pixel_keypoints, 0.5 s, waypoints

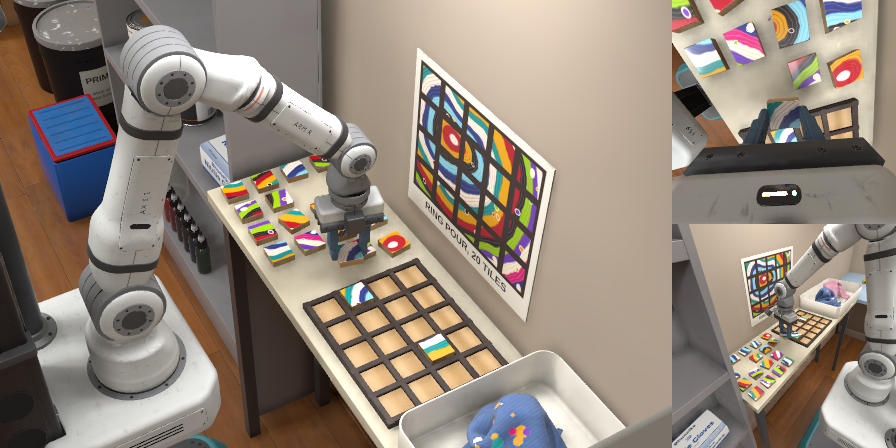R 22 45 1716, 0 73 68, 96 -18 20, 43. Camera 2057, 0 -74 -68

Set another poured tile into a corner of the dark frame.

R549463495533531504561546486
